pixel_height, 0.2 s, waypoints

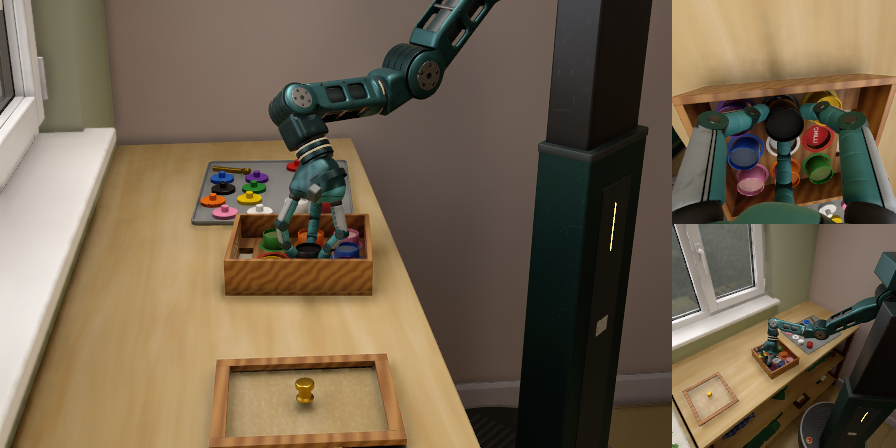R -46 645 1482, -14 98 -13, -83 -5 55, 41, tips 0 -28 152, 25 15 152, -25 15 152. Base. Camera 710, 0 37 93, 100 0 0

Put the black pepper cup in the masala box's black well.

R308256052500500500486t500509497i486494495m514493495 B500500500
